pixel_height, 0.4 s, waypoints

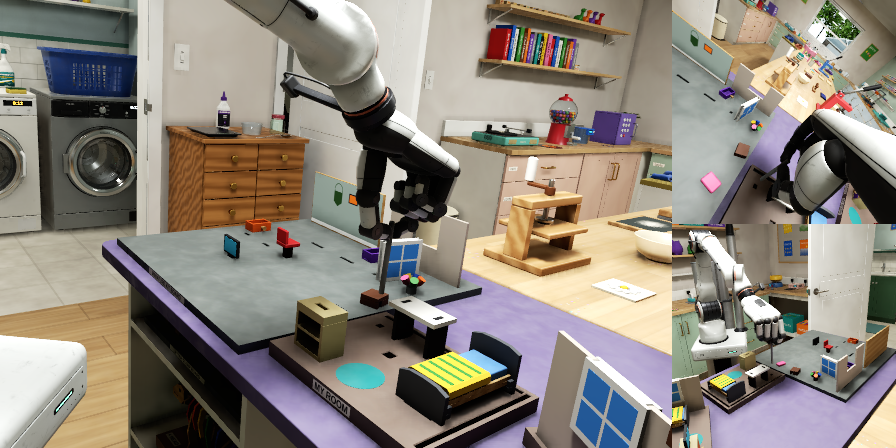R 102 227 778, 4 100 3, 79 -5 61, 0, tips 24 53 154, 26 77 157, 9 64 89, -14 60 80, -31 60 72. Base. Camera 378, 2 26 96, 100 -10 0

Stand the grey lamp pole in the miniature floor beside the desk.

R389265115500500501501t501504498i501496498m500500500r500500500l501499501 B500500500
